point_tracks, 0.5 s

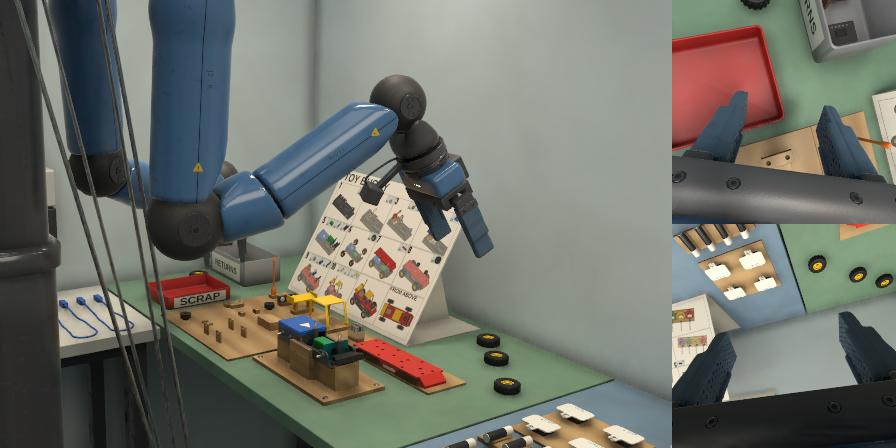R 178 19 1269, 43 80 41, -45 -21 87, 94. L -239 69 1898, -5 70 71, 98 -9 17, 64. Base. Camera 595, 2 -97 -23
0: (426.9, 166.8, 1.219)
1: (483.2, 245.5, 1.219)
2: (437.5, 227.9, 1.318)
10: (221.1, 215.4, 1.813)
11: (242.9, 253.1, 1.905)
12: (203.6, 257.0, 1.891)
base: (0.000, 0.000, 0.000)

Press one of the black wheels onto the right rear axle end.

0: (426.9, 166.6, 1.219)
1: (483.1, 245.3, 1.220)
2: (437.5, 227.7, 1.319)
10: (199.8, 221.3, 1.913)
11: (221.3, 250.8, 2.016)
12: (184.0, 251.6, 2.008)
